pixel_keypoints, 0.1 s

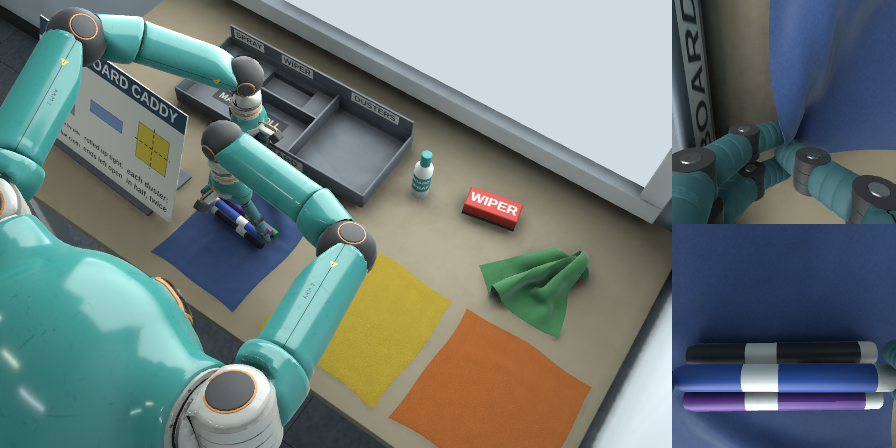R -195 -14 1441, -2 53 85, -79 -53 32, 126, tips 0 -76 145, 12 68 147, -12 73 145. L -179 -138 1534, -5 56 83, -60 64 -47, 0, tips 0 3 145, 12 -5 148, -12 -1 146. Base. Camera 1264, 3 -53 -85

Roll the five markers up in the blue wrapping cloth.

R395435503427514504376461501t500503500i500500500m500496502 Lt500474484i500523487m500519489 B500500500
